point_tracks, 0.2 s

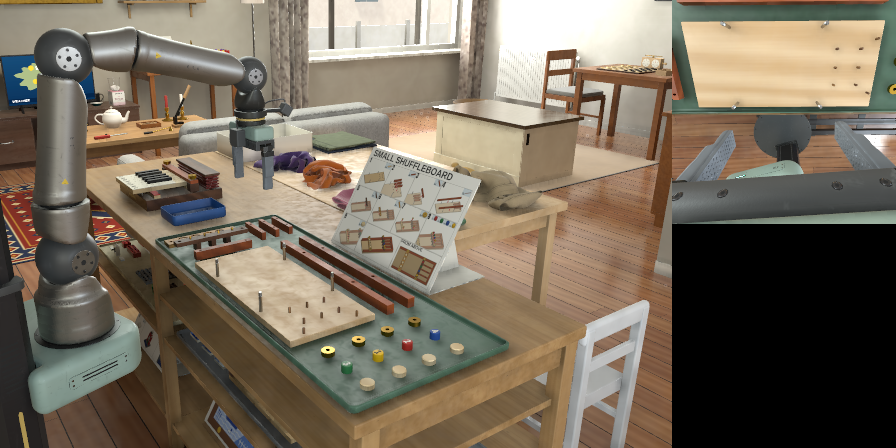R -183 -102 1447, 0 94 33, 63 26 -73, 108. Base. Camera 693, 0 -94 -34
0: (249.9, 123.0, 1.407)
1: (237.0, 171.0, 1.494)
2: (268.0, 183.2, 1.400)
base: (0.000, 0.000, 0.000)

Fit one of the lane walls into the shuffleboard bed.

0: (250.6, 126.2, 1.449)
1: (245.2, 174.0, 1.525)
2: (260.5, 183.2, 1.454)
